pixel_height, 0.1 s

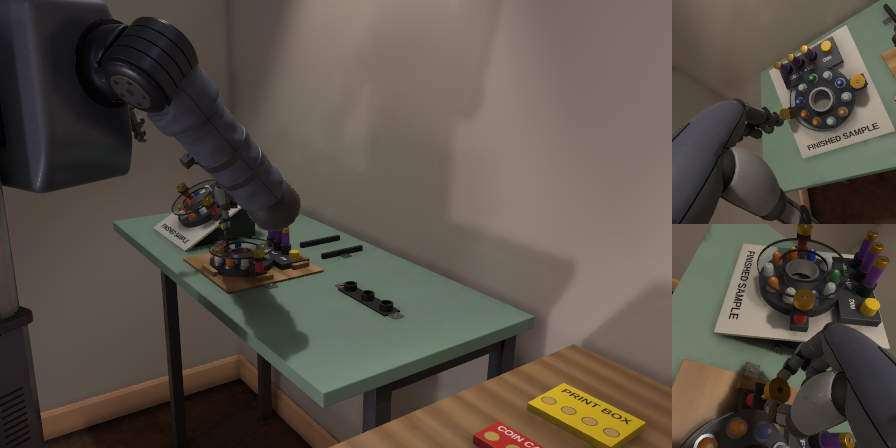R -264 435 1457, 0 100 0, -32 0 95, 11, tips 15 28 124, 15 63 125, 7 45 63, -10 42 56, -22 41 51. L -518 253 1527, 0 100 0, -66 1 -75, 96, tips 15 12 123, 21 -106 124, 4 -106 125, -13 -107 122, -28 -104 102. Base. Camera 526, 0 29 96, 100 -1 0

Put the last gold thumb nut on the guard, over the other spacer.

R223222087500500500489t501515496i502486496m500500500r500499500l501499501 L120139273 B500500500
